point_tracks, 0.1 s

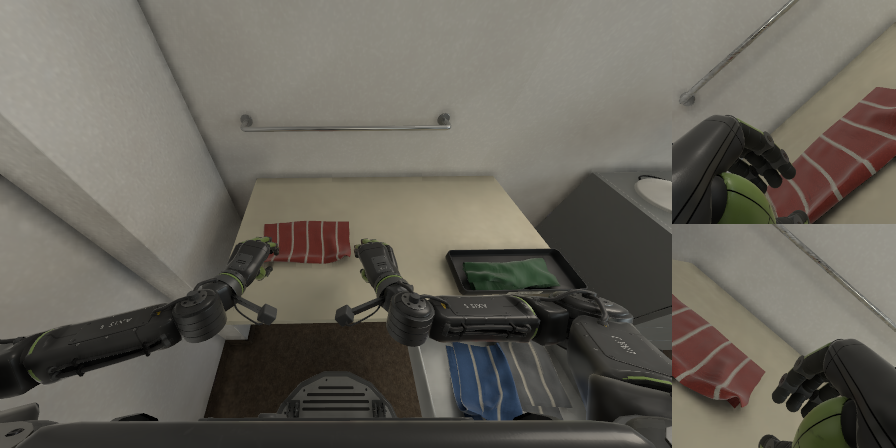R 66 99 571, -10 24 97, -18 -96 22, 28, tips 15 25 124, 21 68 125, 4 69 125, -13 69 122, -28 71 109. L -167 94 575, 9 22 97, -21 96 -19, 28, tips 15 -25 124, 21 -68 125, 4 -69 125, -12 -69 122, -28 -71 109. Base. Head 0 49. Camera 1359, 0 -66 -75
0: (373.1, 257.9, 0.455)
1: (362.7, 271.4, 0.565)
2: (358.8, 252.5, 0.576)
3: (0.015, 0.025, 0.124)
4: (0.021, 0.068, 0.125)
5: (0.004, 0.069, 0.125)
6: (-0.013, 0.069, 0.122)
7: (-0.028, 0.071, 0.109)
10: (248.2, 256.1, 0.459)
11: (267.6, 268.9, 0.571)
12: (272.6, 250.3, 0.580)
13: (0.015, -0.025, 0.124)
14: (0.021, -0.068, 0.125)
15: (0.004, -0.069, 0.125)
16: (-0.012, -0.069, 0.122)
17: (-0.028, -0.071, 0.109)
base: (0.000, 0.000, 0.000)
head: (-0.002, 0.850)

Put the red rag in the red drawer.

0: (373.6, 256.7, 0.455)
1: (363.7, 274.3, 0.563)
2: (358.1, 249.0, 0.577)
3: (0.015, 0.011, 0.124)
4: (0.021, 0.082, 0.125)
5: (0.004, 0.082, 0.125)
6: (-0.013, 0.081, 0.122)
7: (-0.028, 0.085, 0.109)
10: (248.6, 253.5, 0.460)
11: (267.4, 270.1, 0.570)
12: (274.2, 246.1, 0.583)
13: (0.015, -0.013, 0.124)
14: (0.021, -0.080, 0.125)
15: (0.004, -0.080, 0.125)
16: (-0.012, -0.080, 0.122)
17: (-0.028, -0.083, 0.109)
